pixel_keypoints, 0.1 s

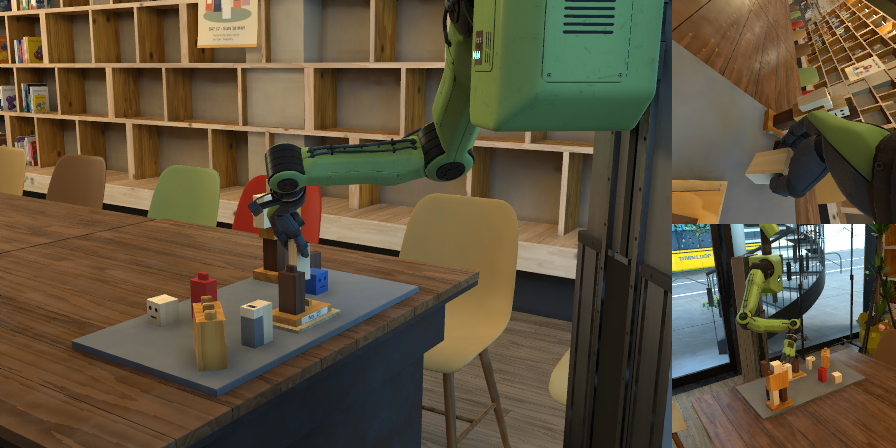R -76 47 1428, 38 82 42, -46 -23 86, 35, tips 15 20 124, 24 70 125, 6 71 125, -10 42 56. Base. Camera 470, 0 -98 -21

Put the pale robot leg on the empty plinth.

R437457486467537493457529484t501514497i499492498m500493498r500500500 B500500500
